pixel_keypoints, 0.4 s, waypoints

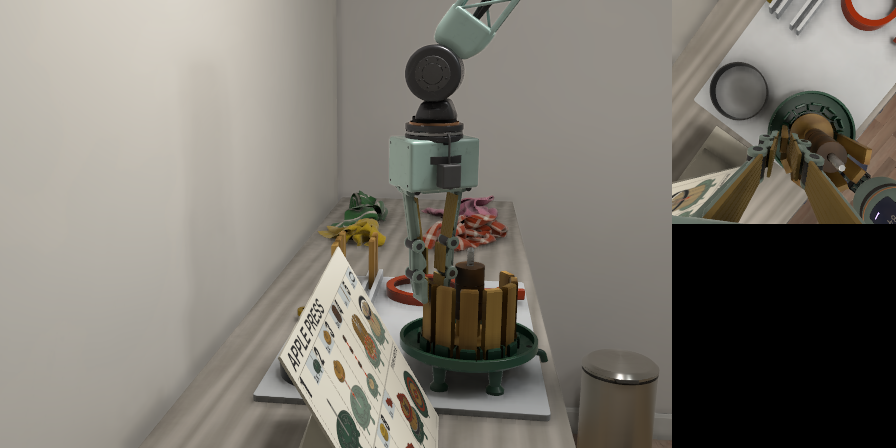R 153 99 1294, 1 97 23, 93 -9 34, 22. Base. Camera 558, -1 -97 -22

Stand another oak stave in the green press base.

R595437494578549493607544496 B500500500
